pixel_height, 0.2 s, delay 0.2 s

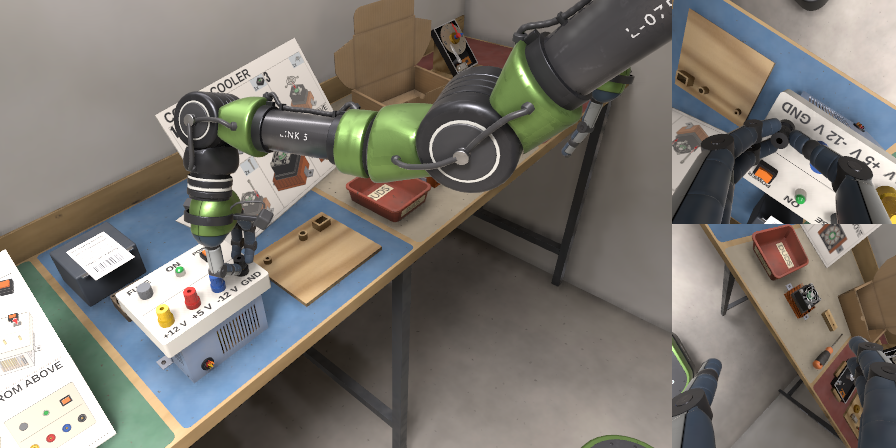R 364 486 888, -44 81 39, -21 -51 83, 126, tips 0 -75 146, 12 74 147, -12 74 147. L -191 559 615, 7 97 21, -33 22 -92, 8, tips 0 13 145, 12 -11 146, -12 -12 146. Base. Camera 703, -4 63 78, 100 7 0

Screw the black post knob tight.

R552113217i500500500m500500500 L239259144500396500509t500504500i500496500m500496500 B500500500
